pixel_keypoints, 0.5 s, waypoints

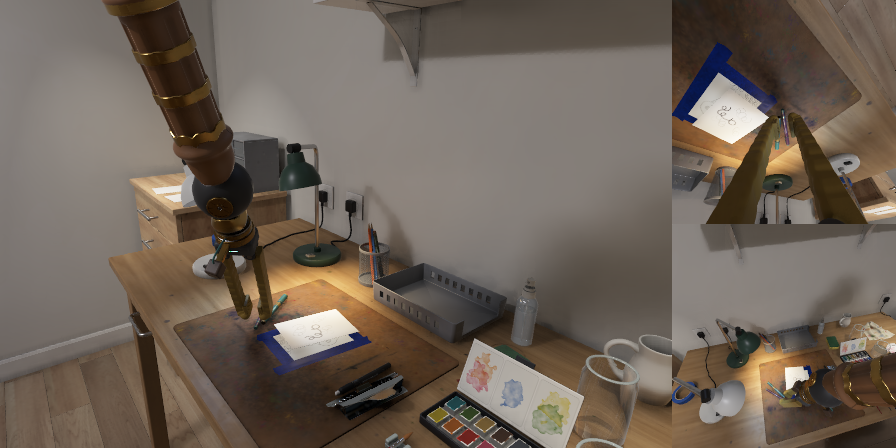R -171 176 898, 3 73 69, -100 -3 7, 18. Camera 1254, 1 -95 -31

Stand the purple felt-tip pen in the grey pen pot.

R407584504425638503408637504
